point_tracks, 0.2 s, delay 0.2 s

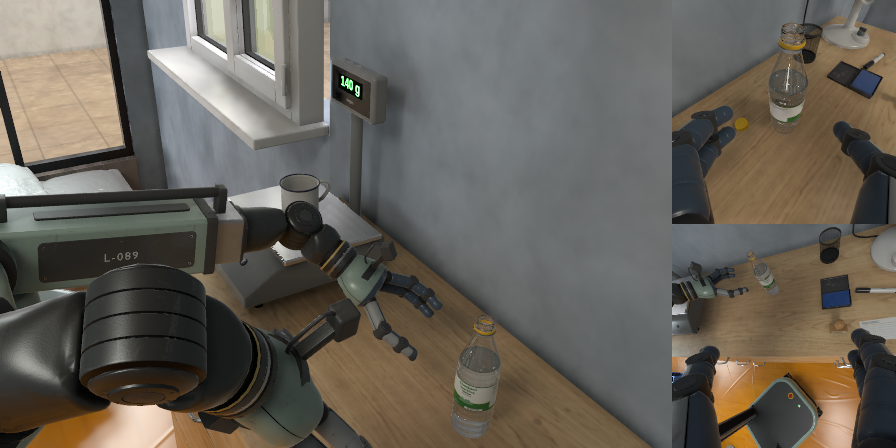R -5 156 538, 39 40 83, 53 64 -56, 126, tips 0 -75 146, 12 74 147, -12 74 147. L 129 160 983, 77 64 0, -38 45 -80, 99, tips 0 58 145, 12 -58 146, -12 -58 146. Camera 788, 1 -87 -49
0: (259.7, 379.7, 0.439)
1: (286.9, 343.5, 0.579)
2: (377.7, 482.8, 0.497)
3: (0.000, -0.075, 0.146)
4: (0.012, 0.074, 0.147)
5: (-0.012, 0.074, 0.147)
10: (358.9, 276.3, 0.983)
11: (407.2, 349.9, 0.936)
12: (428.6, 304.8, 1.031)
13: (0.000, 0.058, 0.145)
14: (0.012, -0.058, 0.146)
15: (-0.012, -0.058, 0.146)

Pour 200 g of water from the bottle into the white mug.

0: (259.5, 379.9, 0.439)
1: (286.8, 343.5, 0.579)
2: (377.6, 482.8, 0.498)
10: (360.3, 283.8, 0.982)
11: (410.7, 356.5, 0.934)
12: (430.7, 310.2, 1.030)
13: (0.000, 0.059, 0.145)
